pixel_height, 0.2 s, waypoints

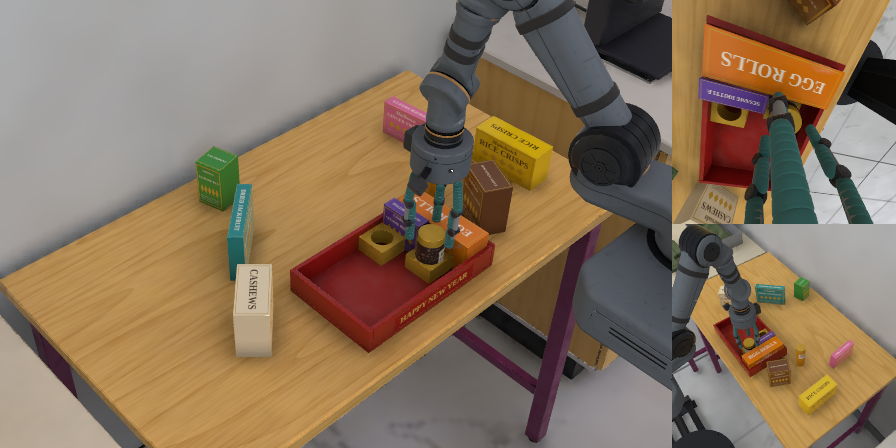R 188 1114 1264, -1 100 0, 97 1 22, 65. Base. Camera 1216, 1 66 75, 100 -2 0

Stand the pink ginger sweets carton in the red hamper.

R432209131501496501503 B500500500
